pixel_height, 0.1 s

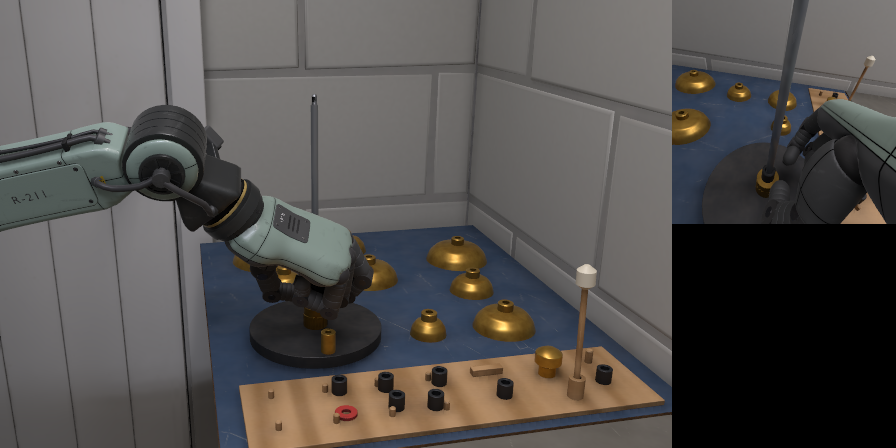R -23 348 748, 4 91 42, 100 -1 -8, 12, tips 24 34 129, 24 77 130, 8 53 78, -14 50 70. Base. Camera 400, 0 32 95, 100 0 0

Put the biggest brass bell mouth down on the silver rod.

R302295069497502501502t499499500i499503500m500499508r501498508 B500500500
